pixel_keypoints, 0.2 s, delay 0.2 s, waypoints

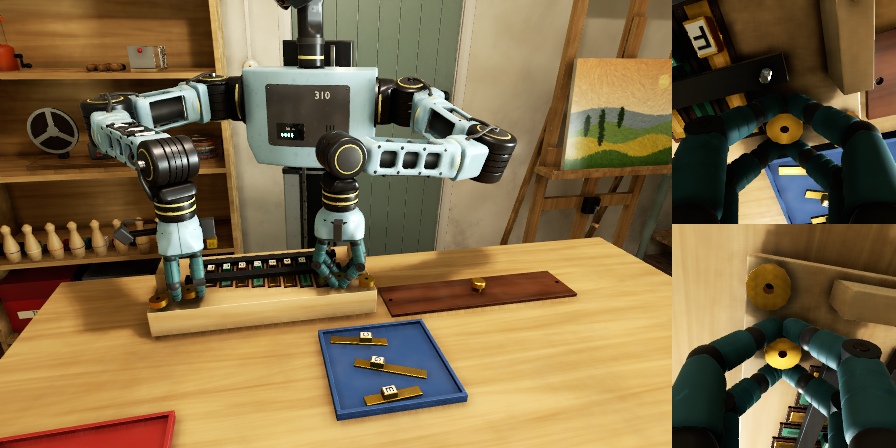R -246 110 682, -1 92 40, -35 -38 86, 0, tips 19 -7 130, 19 6 130, -19 4 129, -19 -7 129. L 5 93 727, -1 92 40, 100 4 -6, 0, tips 19 8 130, 19 -8 130, -19 -7 130, -19 7 130. Base. Camera 442, 1 -92 -40

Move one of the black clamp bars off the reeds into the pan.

R341471482351582470350565496t500489502i500511502m500513502r500489502 L504457483514554484491553485t498509501i500491501m500490501r500510501 B500500500
